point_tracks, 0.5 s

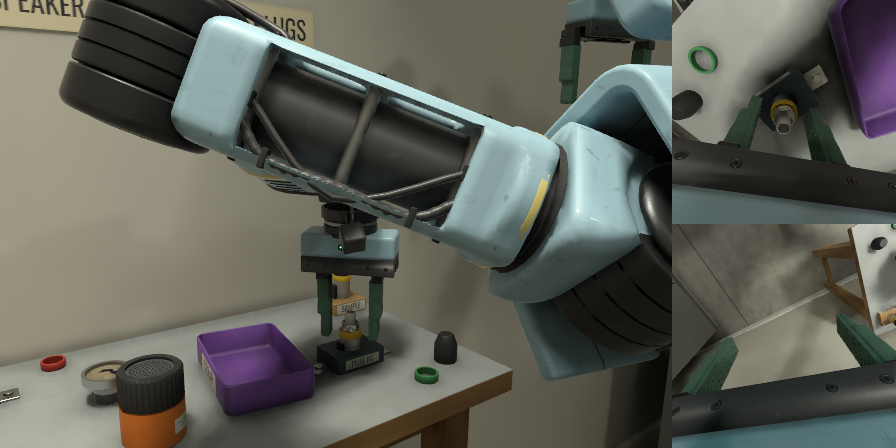R 368 -177 740, 0 98 19, -94 7 -35, 110. L 17 126 662, 0 98 20, -97 -5 23, 48. Base. Camera 298, 0 -98 -19
0: (611.0, 1.9, 0.716)
1: (637.1, 95.1, 0.762)
2: (565.1, 93.5, 0.717)
10: (349.5, 230.6, 0.638)
11: (322.3, 323.1, 0.670)
12: (376.6, 328.0, 0.654)
base: (0.000, 0.000, 0.000)

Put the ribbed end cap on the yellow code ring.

0: (610.9, 1.9, 0.716)
1: (637.1, 95.1, 0.762)
2: (565.0, 93.5, 0.717)
10: (359.5, 191.6, 0.628)
11: (330.9, 288.1, 0.658)
12: (386.8, 290.8, 0.648)
